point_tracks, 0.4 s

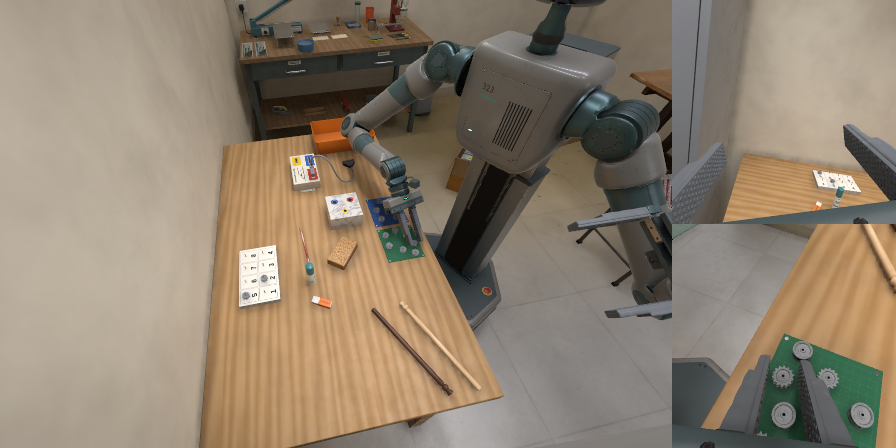R 275 56 1049, 32 94 14, -90 35 -27, 31. L 412 68 472, -99 16 -1, -15 -93 34, 128. Base. Camera 864, -2 -65 -76
0: (403.8, 206.4, 1.033)
1: (419.8, 236.3, 1.056)
2: (407.8, 241.6, 1.042)
10: (672.1, 254.1, 0.474)
11: (577.4, 222.4, 0.498)
12: (619.8, 314.8, 0.447)
base: (0.000, 0.000, 0.000)

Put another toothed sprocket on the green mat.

0: (401.6, 201.8, 1.010)
1: (417.6, 232.9, 1.032)
2: (405.1, 237.9, 1.019)
10: (672.2, 254.1, 0.474)
11: (577.5, 222.4, 0.498)
12: (620.0, 314.8, 0.447)
